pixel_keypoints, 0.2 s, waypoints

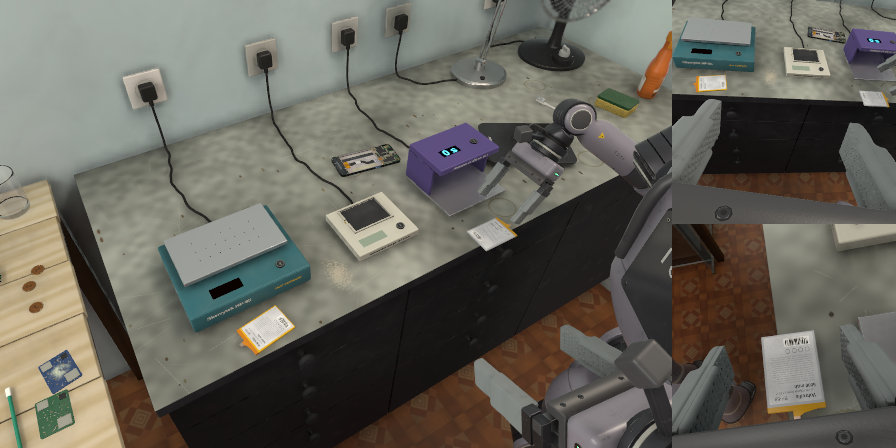R 334 -42 992, -55 77 34, -52 -63 58, 84. L 192 133 483, -35 -28 90, 93 -25 28, 94. Camera 777, 0 -70 -72

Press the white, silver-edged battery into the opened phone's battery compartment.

R702405510681500513646454514 L802822500
